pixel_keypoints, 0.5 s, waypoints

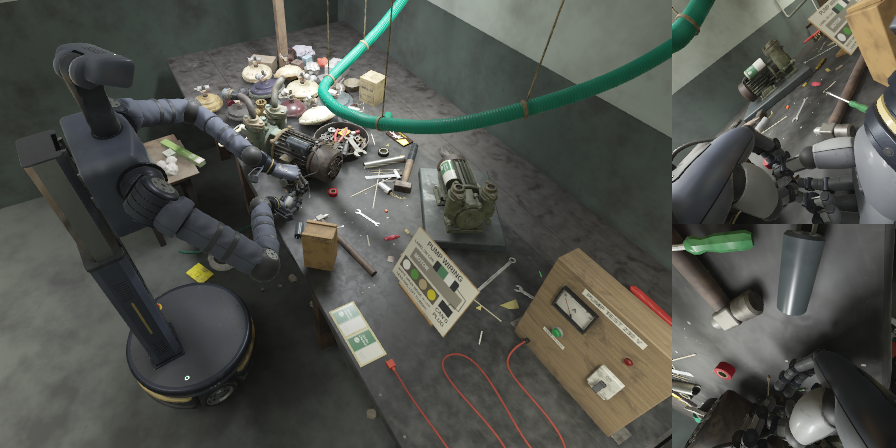R -145 -110 1620, 51 -65 57, -1 65 76, 28, tips 15 25 125, 24 68 125, 6 68 125, -10 40 66, -22 39 59. L -144 -119 1616, 31 67 68, -95 17 27, 13, tips 16 -33 123, 24 -59 124, 7 -63 125, -10 -43 56, -22 -41 51. Base. Camera 1932, 0 -68 -73

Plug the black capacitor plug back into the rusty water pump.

R444485501462450504462460499t500503500i500498500m500498500r500500500l501500499 L449417500458453499463451501t503469486i498509496m498526484r500500500l501500500 B500500499
